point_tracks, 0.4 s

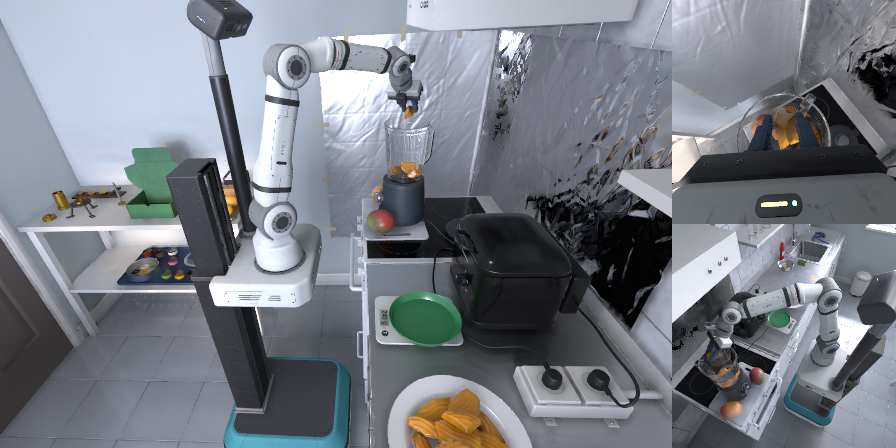R 266 -416 1236, 38 34 86, 86 20 -46, 33. Base. Camera 736, -5 -85 -52
0: (401.9, 84.2, 1.133)
1: (402.0, 106.9, 1.249)
2: (416.1, 107.6, 1.224)
base: (0.000, 0.000, 0.000)

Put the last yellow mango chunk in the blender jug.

0: (401.9, 101.9, 1.169)
1: (398.8, 122.9, 1.288)
2: (417.0, 124.5, 1.257)
